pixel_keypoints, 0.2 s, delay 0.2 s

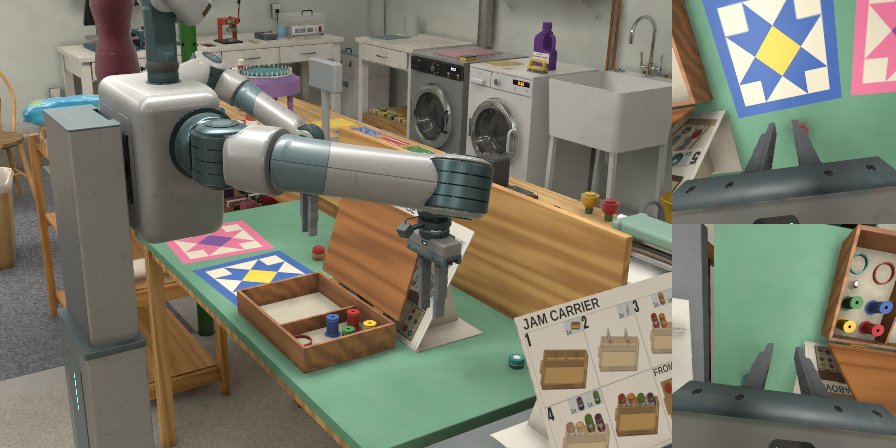R 203 177 1786, 0 94 34, -51 -29 81, 39. L -74 15 2336, 0 94 33, -50 -29 82, 29. Base. Camera 913, 0 -94 -34

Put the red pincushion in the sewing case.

R596544500 L481453527477509527486516527 B500500500
